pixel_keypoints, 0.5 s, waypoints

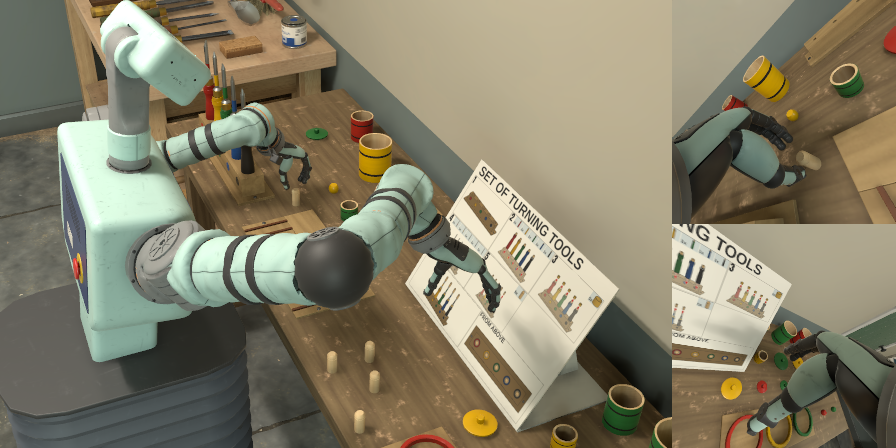R 192 111 1359, 0 81 58, 96 16 -22, 81, tips 13 -10 103, 18 89 104, 3 90 105. L -94 -96 2000, 0 82 57, -75 38 -54, 32, tips 13 -17 104, 20 -62 106, 5 -62 105. Base. Camera 1146, 0 -81 -58

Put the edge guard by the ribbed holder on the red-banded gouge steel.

R629512500t500500500 L457386508452460509467449507t500500500i500501500m500500500 B500500500
